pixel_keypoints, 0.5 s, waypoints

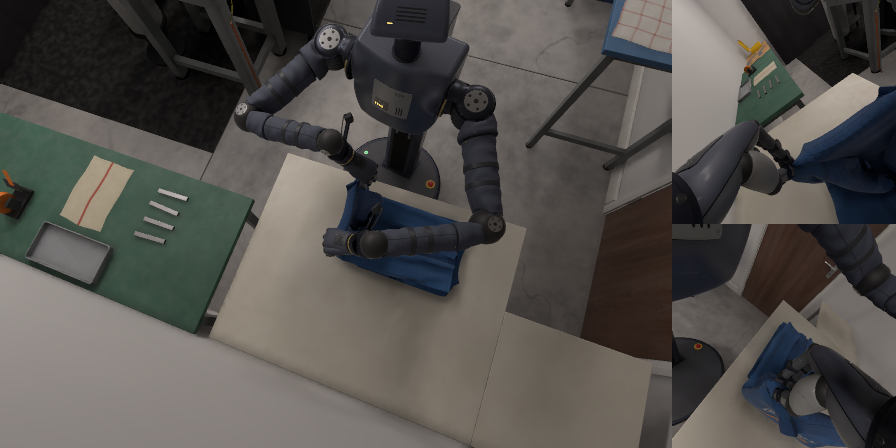R 92 -158 1233, 2 24 97, 94 33 -10, 1, tips 15 37 124, 22 53 126, 4 54 126, -13 48 122, -28 49 109. L 6 56 1167, 3 24 97, 95 29 -10, 0, tips 15 -35 124, 21 -50 125, 8 -48 126, -13 -47 121, -28 -49 110. Base. Camera 2196, -8 -26 -96

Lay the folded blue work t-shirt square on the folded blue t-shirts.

R577426480565443481568445483t504535482i497479490m501489494r500499499l500501500 L553540478547549481541546479t505465483i498521490m497511494r500500500l500500500 B500500500
